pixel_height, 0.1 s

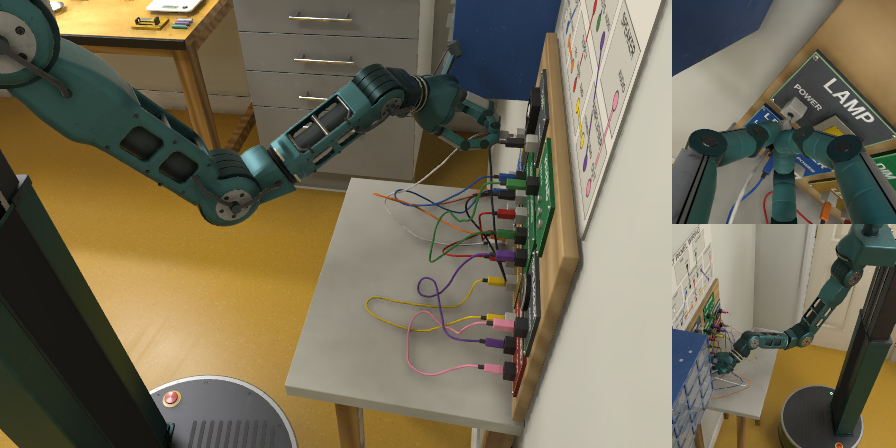R 230 571 805, 87 50 -3, 3 -10 -99, 0, tips 0 -13 152, 0 0 147, -11 6 152. Camera 746, -4 69 72, 100 6 0

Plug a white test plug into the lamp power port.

R495129173500501500499t500512493i494497496m516490489
